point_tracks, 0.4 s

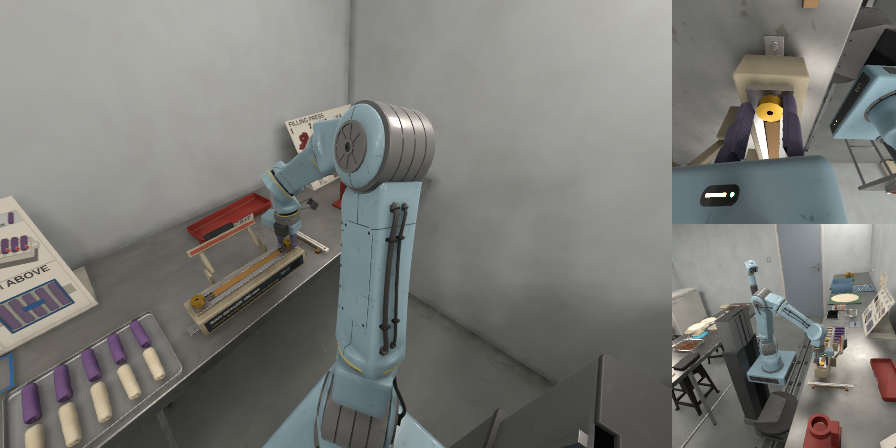R -125 55 689, 0 78 62, 89 28 -35, 35. Base. Camera 550, 0 -78 -62
0: (285.8, 207.5, 0.615)
1: (283.3, 239.3, 0.699)
2: (299.3, 245.3, 0.680)
base: (0.000, 0.000, 0.000)

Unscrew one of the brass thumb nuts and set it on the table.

0: (283.2, 209.5, 0.608)
1: (286.1, 238.6, 0.702)
2: (292.0, 250.7, 0.663)
